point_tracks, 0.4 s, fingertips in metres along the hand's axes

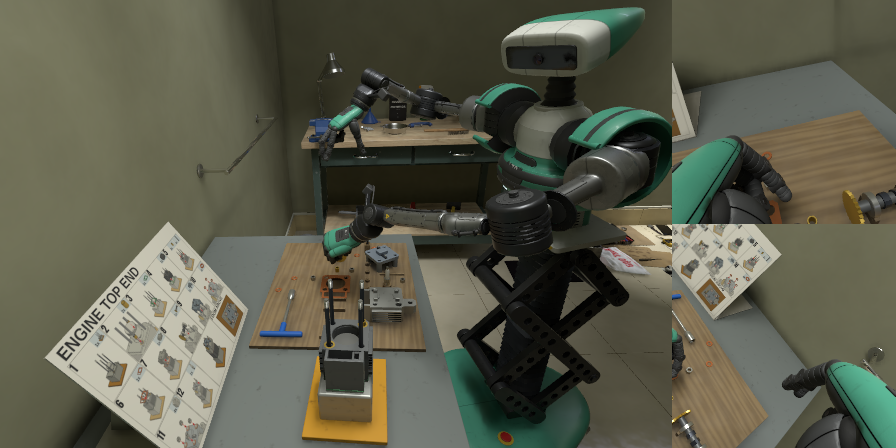R 24 -206 1143, 4 90 43, -94 18 -28, 96, tips 15 -13 123, 23 104 125, 6 106 125, -10 40 66, -22 39 59. L 8 81 1087, 5 55 83, 100 -5 -3, 11, tips 15 -28 124, 15 -66 126, 7 -43 74, -9 -40 66, -21 -39 59. Base. Camera 646, -4 -90 -44
0: (341.8, 111.0, 1.091)
1: (361.4, 150.4, 1.159)
2: (324.3, 155.3, 1.127)
3 thumb: (0.015, -0.013, 0.123)
4 index: (0.023, 0.104, 0.125)
5 middle: (0.006, 0.106, 0.125)
6 ring: (-0.010, 0.040, 0.066)
7 little: (-0.022, 0.039, 0.059)
10: (335.8, 229.0, 0.987)
11: (343.3, 251.9, 1.087)
12: (332.2, 252.4, 1.088)
13 thumb: (0.015, -0.028, 0.124)
14 index: (0.015, -0.066, 0.126)
15 middle: (0.007, -0.043, 0.074)
16 ring: (-0.009, -0.040, 0.066)
17 little: (-0.021, -0.039, 0.059)
base: (0.000, 0.000, 0.000)

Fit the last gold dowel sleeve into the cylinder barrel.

0: (341.7, 111.0, 1.095)
1: (361.2, 150.3, 1.163)
2: (324.2, 155.2, 1.131)
3 thumb: (0.015, -0.012, 0.123)
4 index: (0.023, 0.106, 0.125)
7 little: (-0.021, 0.039, 0.059)
10: (335.7, 228.4, 0.990)
11: (343.3, 251.4, 1.089)
12: (332.0, 251.9, 1.090)
15 middle: (0.006, -0.044, 0.073)
16 ring: (-0.010, -0.040, 0.065)
17 little: (-0.021, -0.040, 0.059)
base: (0.007, 0.020, -0.028)
